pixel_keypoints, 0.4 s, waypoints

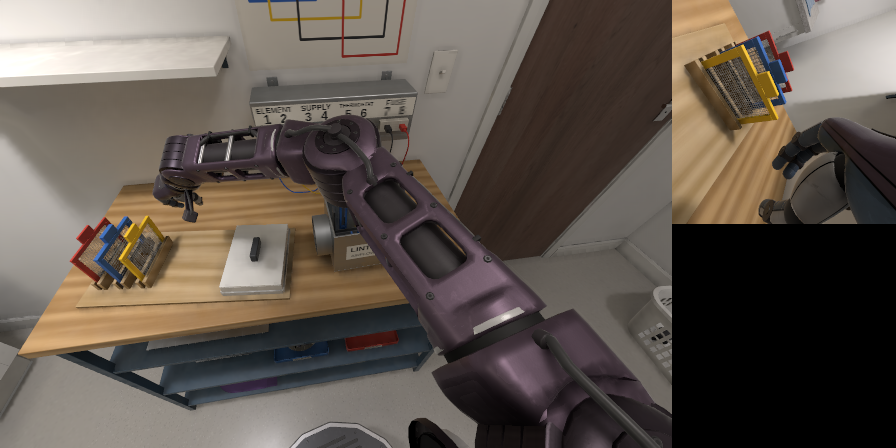R -324 -49 584, 3 23 97, -100 -4 4, 28, tips 13 19 104, 20 60 106, 5 59 105, -8 34 56, -18 33 50. Base. Camera 568, 0 -68 -73

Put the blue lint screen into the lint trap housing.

R315433500365466500342464500t500499500i500500500m499500500r500500500l501500499 B523592550
